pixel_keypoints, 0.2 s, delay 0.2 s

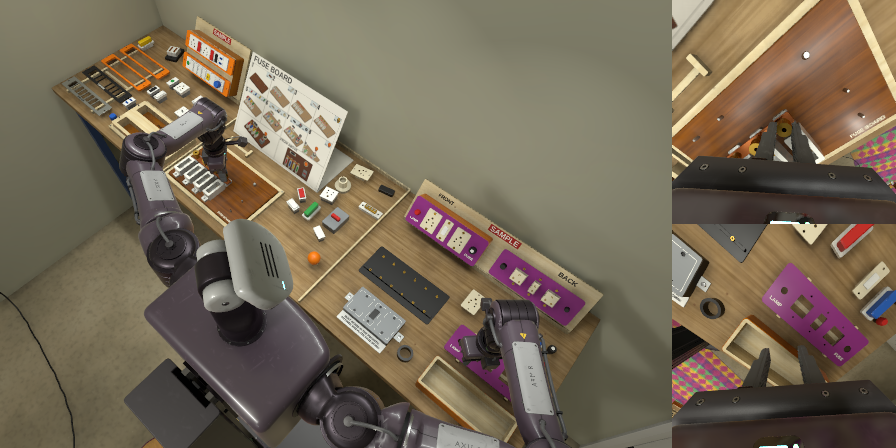R 342 332 1136, -1 53 85, 100 -6 4, 37. L -371 -162 1532, 0 54 84, 8 84 -54, 20. Base. Camera 1270, 0 -53 -85

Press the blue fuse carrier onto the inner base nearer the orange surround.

R652677500 L380389500387435498389416503 B500500500
